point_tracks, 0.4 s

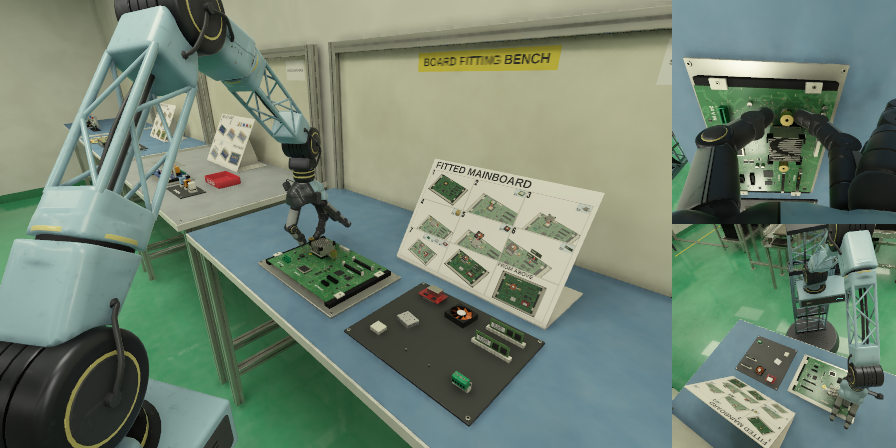R -79 37 1076, 5 91 41, 77 -30 56, 25, tips 0 -25 176, 30 125 157, 0 23 178, -30 124 158. Base. Camera 527, -5 -91 -41
0: (305.1, 197.3, 1.026)
1: (302.1, 237.9, 1.063)
2: (314.5, 233.1, 1.089)
3: (0.000, -0.025, 0.176)
4: (0.030, 0.125, 0.157)
5: (0.000, 0.023, 0.178)
6: (-0.030, 0.124, 0.158)
base: (0.000, 0.000, 0.000)

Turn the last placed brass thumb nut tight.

0: (303.9, 198.9, 1.014)
1: (302.0, 239.5, 1.053)
2: (312.2, 235.6, 1.074)
4: (0.030, 0.124, 0.157)
5: (0.000, 0.022, 0.178)
6: (-0.030, 0.125, 0.156)
